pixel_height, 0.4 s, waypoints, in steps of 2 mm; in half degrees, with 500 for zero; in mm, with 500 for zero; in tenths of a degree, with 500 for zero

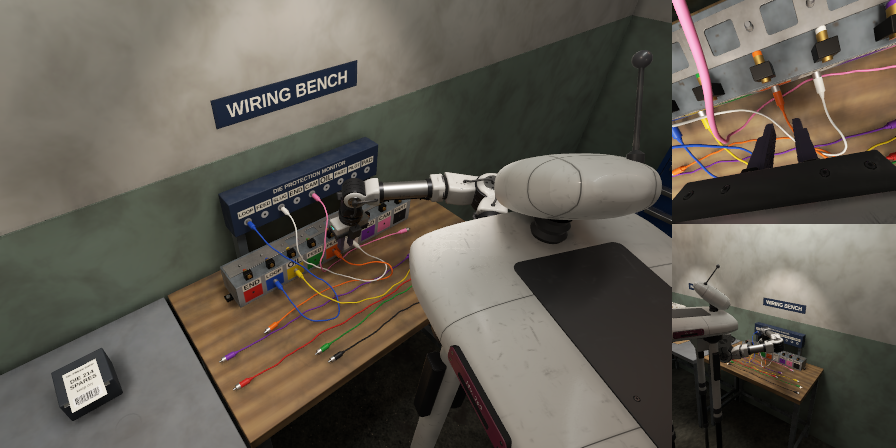R 22 899 951, -10 99 14, 85 1 52, 24. Base. Camera 1872, 0 65 76, 100 1 0

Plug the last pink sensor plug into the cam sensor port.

R367228522496558504500 B500500500
